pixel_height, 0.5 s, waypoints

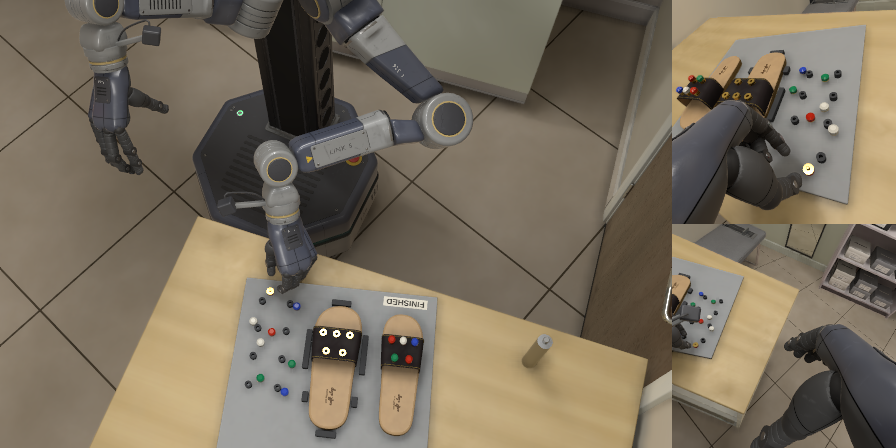R -336 1095 666, 34 94 -4, -33 8 -94, 96, tips 15 -12 123, 21 106 124, 4 106 125, -13 107 122, -28 104 102. L -137 1320 496, -27 95 -15, -49 0 87, 11, tips 15 -28 124, 15 -65 125, 6 -43 74, -10 -40 66, -21 -39 59. Camera 1382, -2 91 42, 100 2 0

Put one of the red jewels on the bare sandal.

R148137287500500500500 L267282063532499444501t499501500i499499500m500500500r500500500l500500500
